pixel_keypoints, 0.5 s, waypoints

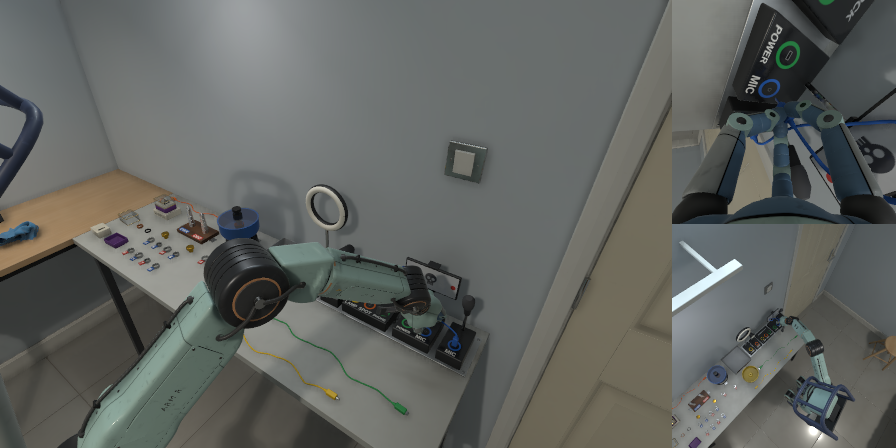R 233 242 952, 35 45 82, 45 -85 27, 3, tips 0 -5 145, 11 2 147, -12 2 147. Base. Camera 818, -1 -84 -54

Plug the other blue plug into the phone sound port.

R579630512585655509589639511t500513492i477491485m524491485 B500500500
